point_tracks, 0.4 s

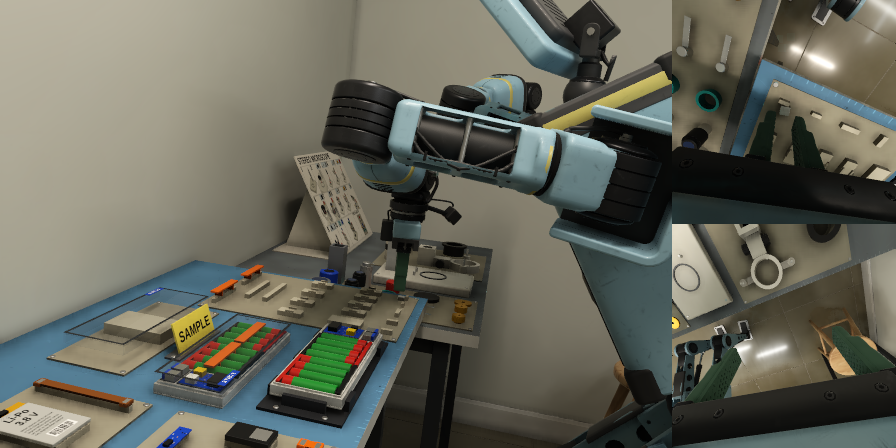R 461 -125 1650, -9 98 18, 40 -13 91, 110. L 118 108 1166, -10 98 18, -9 17 -98, 21. Base. Camera 341, 9 -98 -18
0: (517.6, 129.3, 1.628)
1: (507.1, 177.0, 1.591)
2: (514.4, 173.9, 1.708)
10: (406.4, 217.6, 1.144)
11: (398.9, 284.1, 1.146)
12: (398.8, 278.4, 1.186)
base: (0.000, 0.000, 0.000)

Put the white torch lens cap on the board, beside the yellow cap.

0: (517.6, 129.4, 1.628)
1: (507.2, 177.1, 1.591)
2: (514.4, 174.0, 1.709)
10: (406.1, 219.4, 1.145)
11: (398.7, 285.9, 1.146)
12: (398.5, 280.0, 1.186)
